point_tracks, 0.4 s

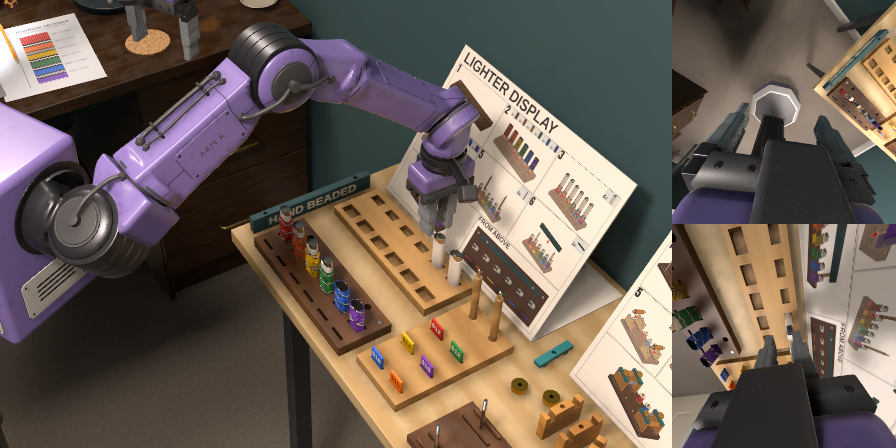R 160 -4 1607, -1 73 69, 86 -35 38, 25. L -275 -295 1615, 0 72 69, 86 35 -37, 94. Base. Camera 1225, 0 -72 -69
0: (441.2, 162.9, 1.525)
1: (423.4, 225.2, 1.599)
2: (446.3, 215.6, 1.616)
10: (154.8, -27.0, 1.532)
11: (192.8, 49.9, 1.594)
12: (136.5, 29.7, 1.636)
base: (0.000, 0.000, 0.000)

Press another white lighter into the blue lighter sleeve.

0: (444.2, 182.7, 1.555)
1: (427.3, 242.9, 1.629)
2: (449.7, 233.1, 1.646)
10: (154.6, -27.1, 1.532)
11: (192.5, 49.9, 1.594)
12: (136.2, 29.7, 1.636)
